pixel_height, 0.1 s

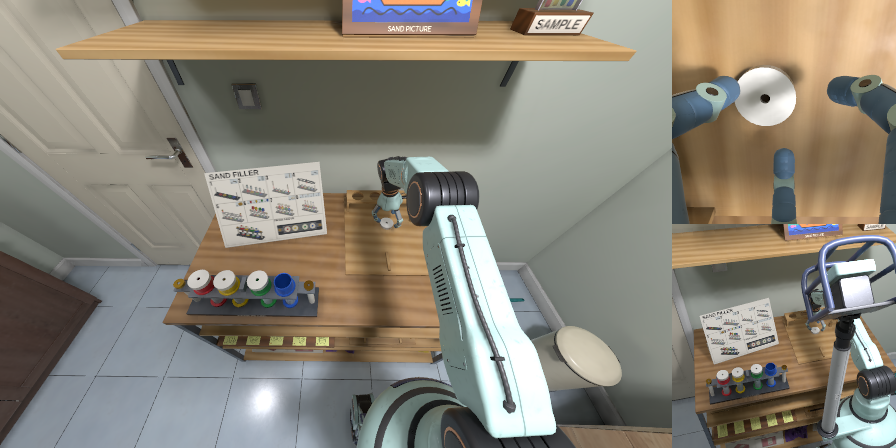R 223 700 618, 17 99 0, -50 8 -86, 70, tips 0 -43 147, 37 21 147, -37 22 147. Base. Head 0 50. Camera 768, 0 77 64, 100 0 0

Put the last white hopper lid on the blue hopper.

R387217054501524514501t500500500i501500500m499500500 B500500500 E499500
